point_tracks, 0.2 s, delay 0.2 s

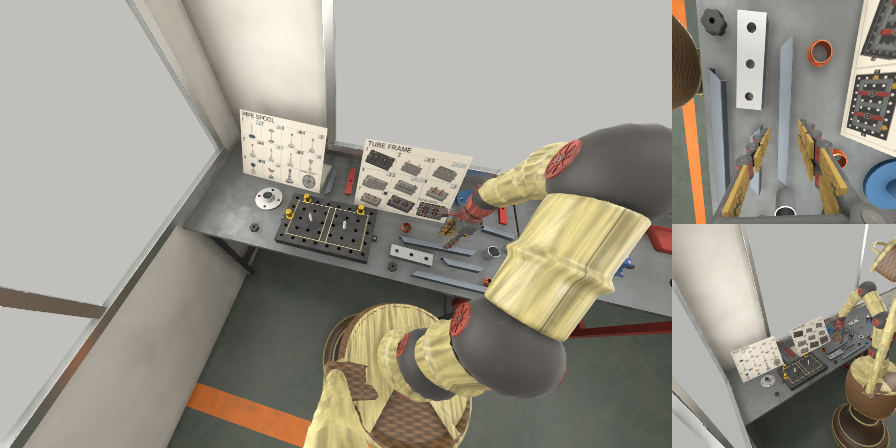R 435 58 881, -1 50 87, 15 -86 49, 45. Base. Camera 891, 0 -49 -87
0: (461.0, 222.5, 0.777)
1: (446.5, 245.2, 0.865)
2: (444.9, 230.4, 0.897)
base: (0.000, 0.000, 0.000)

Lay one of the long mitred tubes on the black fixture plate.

0: (458.8, 228.1, 0.804)
1: (444.6, 249.5, 0.893)
2: (444.4, 235.2, 0.924)
